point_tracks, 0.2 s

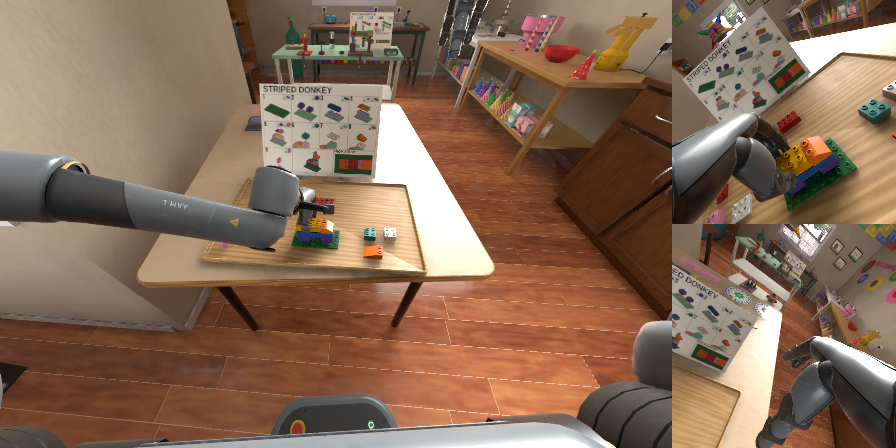R 214 -333 412, 0 68 73, 26 -70 66, 96, tips 17 -13 122, 29 106 123, 6 107 125, -18 107 121. L -72 -5 582, 2 66 75, -8 75 -65, 25, tips 16 -27 123, 25 -68 124, 6 -69 124, -13 -42 57. Base. Camera 1225, 0 -68 -73
0: (482.7, -63.6, 0.325)
1: (454.2, 47.8, 0.374)
2: (448.9, 37.0, 0.450)
3: (0.017, -0.013, 0.122)
4: (0.029, 0.106, 0.123)
5: (0.006, 0.107, 0.125)
6: (-0.018, 0.107, 0.121)
10: (301.3, 184.8, 0.491)
11: (306.0, 227.8, 0.567)
12: (308.9, 214.7, 0.597)
13: (0.016, -0.027, 0.123)
14: (0.025, -0.068, 0.124)
15: (0.006, -0.069, 0.124)
16: (-0.013, -0.042, 0.057)
base: (0.000, 0.000, 0.000)

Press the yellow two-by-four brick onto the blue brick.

0: (482.4, -63.1, 0.325)
1: (454.0, 48.0, 0.374)
2: (448.7, 37.3, 0.451)
10: (301.4, 186.3, 0.495)
11: (306.5, 226.7, 0.575)
12: (308.5, 217.9, 0.595)
13: (0.021, -0.058, 0.111)
14: (0.025, -0.052, 0.120)
15: (0.006, -0.054, 0.118)
